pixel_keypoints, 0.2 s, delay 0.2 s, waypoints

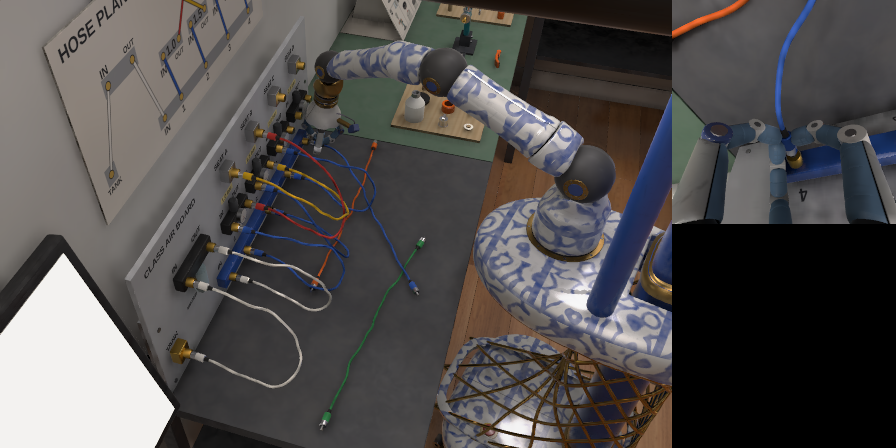R -44 -202 1803, -13 64 75, -90 25 -36, 7, tips 0 -11 130, 10 10 131, -9 -3 129. Base. Camera 2029, -1 -69 -72

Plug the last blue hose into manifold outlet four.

R481328502480380501473382502t500513491i482485482m518497485 B500500500
